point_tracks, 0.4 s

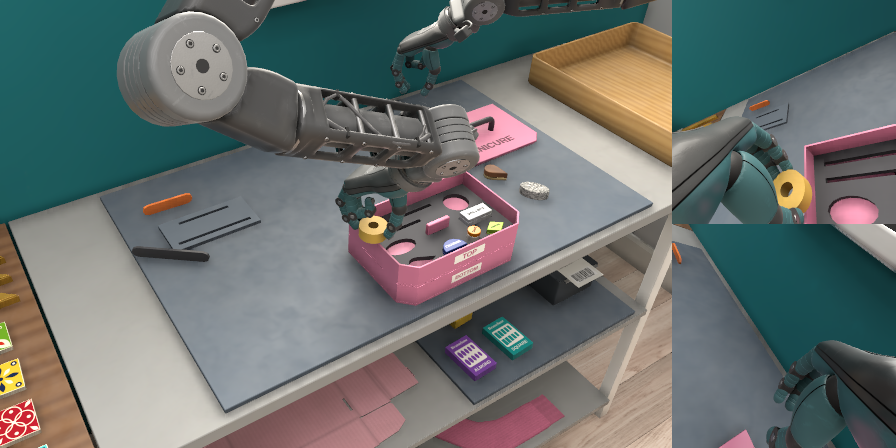R 154 -268 1370, 0 77 64, -89 -29 35, 25, tips 15 26 124, 23 66 125, 6 67 125, -10 40 66. L 57 1 1051, 0 76 65, 84 36 -42, 37, tips 15 -21 124, 24 -74 125, 6 -73 125, -10 -43 56. Base. Camera 1560, 0 -77 -64
0: (418.5, 28.4, 1.294)
1: (424.4, 89.0, 1.363)
2: (402.9, 83.9, 1.378)
3: (0.015, 0.026, 0.124)
4: (0.023, 0.066, 0.125)
5: (0.006, 0.067, 0.125)
6: (-0.010, 0.040, 0.066)
10: (376.0, 157.9, 0.974)
11: (389.4, 230.5, 1.039)
12: (356.6, 216.9, 1.063)
13: (0.015, -0.021, 0.124)
14: (0.024, -0.074, 0.125)
15: (0.006, -0.073, 0.125)
16: (-0.010, -0.043, 0.056)
base: (0.000, 0.000, 0.000)

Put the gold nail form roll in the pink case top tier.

0: (418.6, 28.5, 1.294)
1: (424.7, 89.1, 1.363)
2: (403.0, 84.0, 1.378)
4: (0.023, 0.066, 0.126)
6: (-0.010, 0.040, 0.065)
10: (433.7, 127.3, 1.036)
11: (439.8, 192.7, 1.112)
12: (413.1, 190.5, 1.116)
13: (0.016, -0.033, 0.122)
14: (0.023, -0.067, 0.124)
15: (0.006, -0.068, 0.124)
16: (-0.010, -0.042, 0.056)
